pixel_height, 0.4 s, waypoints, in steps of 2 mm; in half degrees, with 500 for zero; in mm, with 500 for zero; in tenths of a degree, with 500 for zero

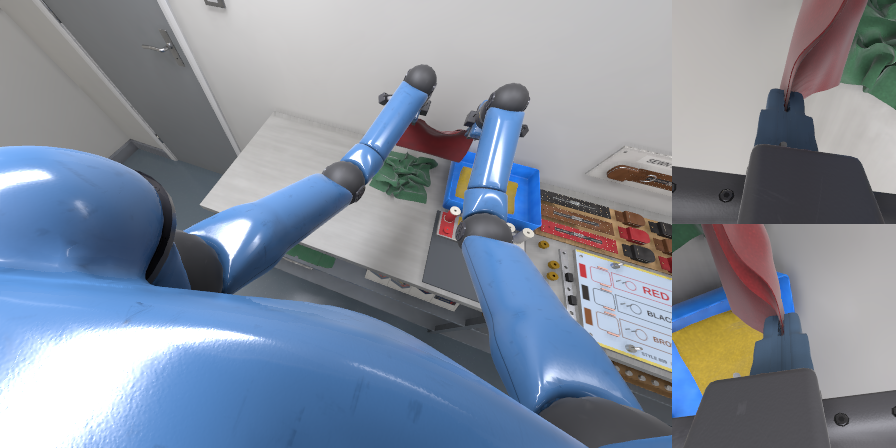R 437 514 610, 20 82 53, 29 -57 77, 3. L 249 513 683, 20 82 53, -29 57 -77, 3. Base. Camera 1564, 0 88 47, 100 0 0

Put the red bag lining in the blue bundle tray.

R470132525500500500497 L409116526500500500497 B505387501
